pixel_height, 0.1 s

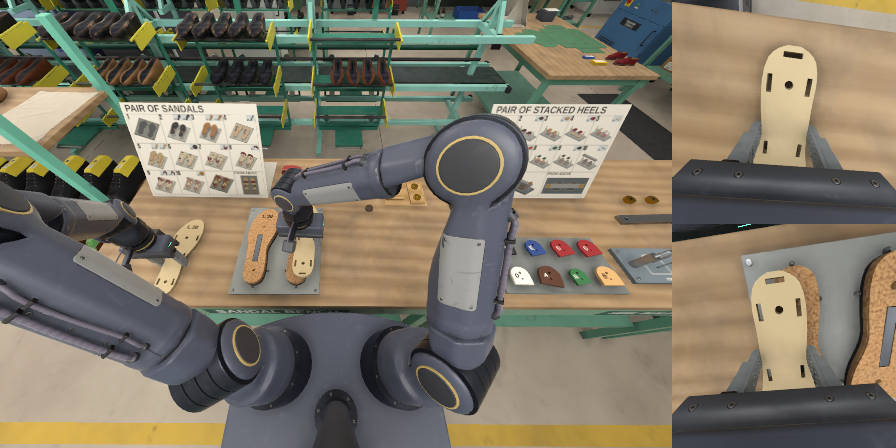R -86 561 308, 0 100 0, -100 0 5, 55. L -482 613 275, 0 100 0, -100 0 -2, 56. Base. Head 0 56. Camera 627, 0 83 56, 100 0 0

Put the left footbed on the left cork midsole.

R303243064500500500490 L172261014500500500490 B500500500
